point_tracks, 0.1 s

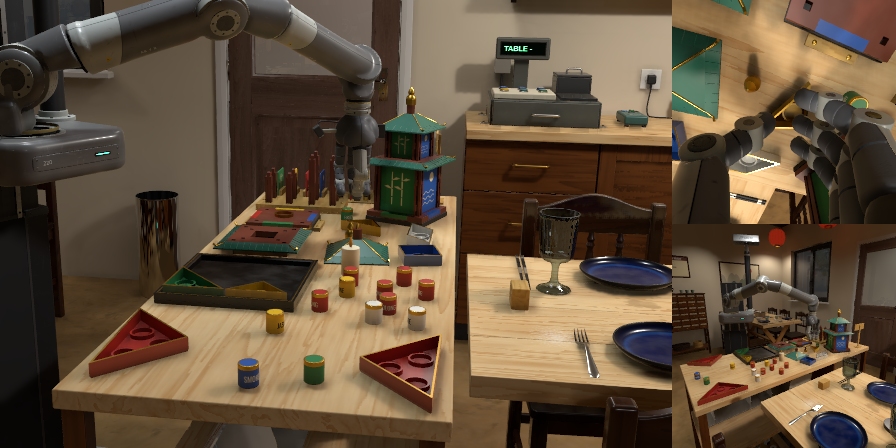R 45 -81 1920, -2 97 25, -16 -25 95, 17, tips 0 -21 175, 30 19 178, 0 19 178, -30 19 178. Base. Camera 515, 2 -97 -25
0: (355.8, 136.8, 1.890)
1: (355.8, 189.8, 1.903)
2: (352.9, 186.4, 1.938)
3: (0.000, -0.021, 0.175)
4: (0.030, 0.019, 0.178)
5: (0.000, 0.019, 0.178)
6: (-0.030, 0.019, 0.178)
base: (0.000, 0.000, 0.000)

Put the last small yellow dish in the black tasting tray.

0: (360.1, 138.1, 1.905)
1: (360.8, 190.6, 1.918)
2: (357.5, 187.2, 1.953)
3: (0.000, -0.022, 0.175)
